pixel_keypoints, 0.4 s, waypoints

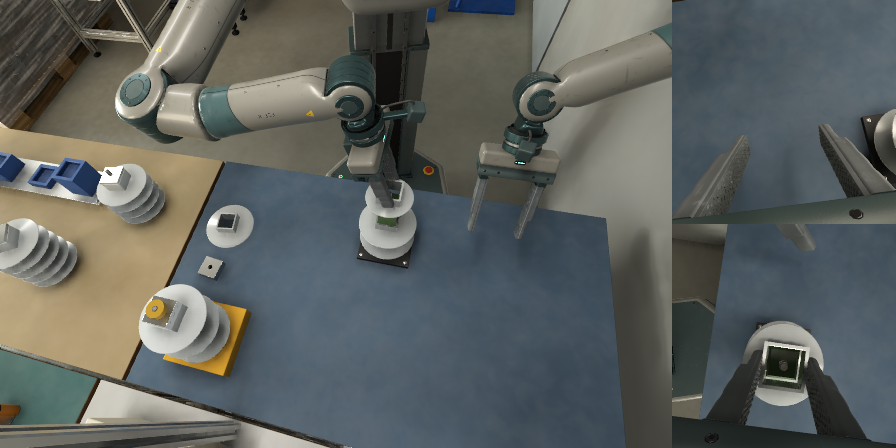R 108 -68 740, 34 49 80, -25 87 -43, 47. L 323 7 750, -4 84 55, -97 -17 19, 80. Camera 875, -10 -46 -88

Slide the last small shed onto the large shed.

R536405540554443531549476538 L674423500632497500683510500
